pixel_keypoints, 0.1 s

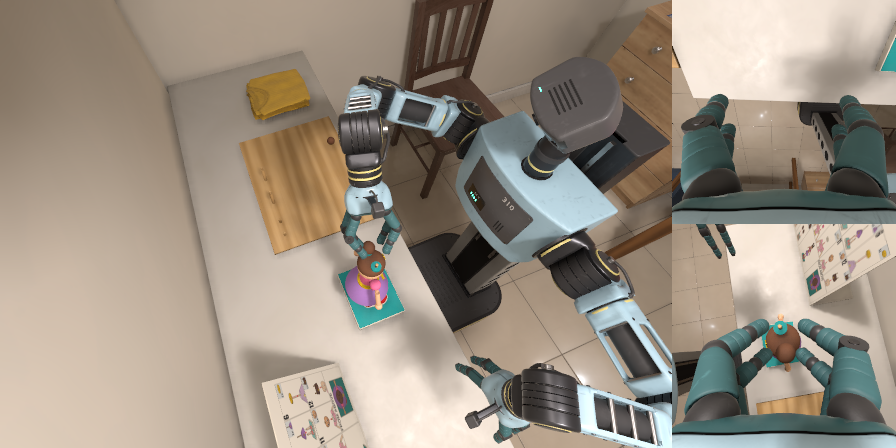R 71 42 641, 14 87 46, -98 19 -7, 29, tips 19 -23 131, 19 22 131, -19 22 130, -19 -22 130. L 298 342 644, 2 46 89, -39 -82 43, 112, tips 19 66 131, 19 -66 131, -19 -66 131, -19 66 131. Base. Camera 945, -2 -46 -89

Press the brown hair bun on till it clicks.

R529445496549525497522534496t500499500i500502500m500502500r500498500 L677758500630707500669810500 B500500500
